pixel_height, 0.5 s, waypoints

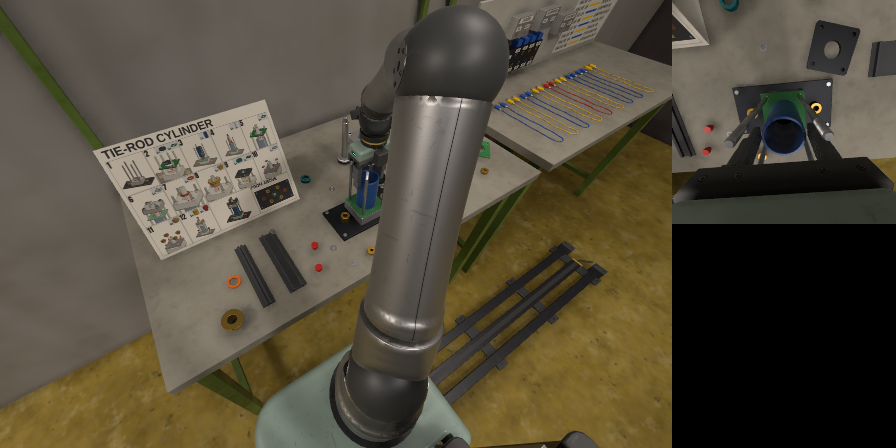R 88 541 591, -1 100 1, 84 0 54, 65. Base. Camera 678, 0 78 63, 100 0 0

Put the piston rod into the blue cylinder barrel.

R368172156
